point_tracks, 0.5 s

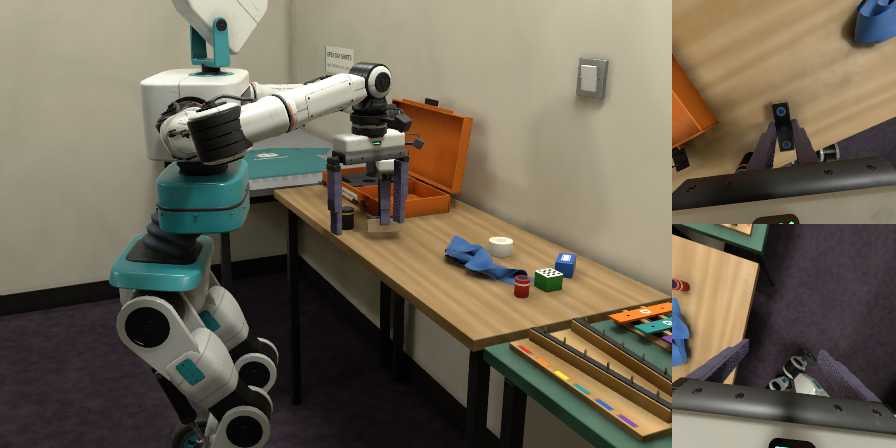R 60 -4 1299, 0 95 30, -85 16 -49, 128. L 122 -15 1780, 1 95 30, 7 30 -95, 27. Base. Camera 576, -1 -95 -30
0: (367.9, 157.4, 1.264)
1: (399.5, 214.6, 1.336)
2: (333.3, 227.1, 1.263)
10: (383.4, 171.4, 1.744)
11: (384.1, 220.0, 1.758)
12: (381.6, 214.6, 1.803)
base: (0.000, 0.000, 0.000)

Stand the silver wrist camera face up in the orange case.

0: (368.0, 157.4, 1.264)
1: (399.5, 214.6, 1.336)
2: (333.3, 227.1, 1.263)
10: (381.5, 145.1, 1.747)
11: (381.5, 193.5, 1.764)
12: (380.2, 189.4, 1.803)
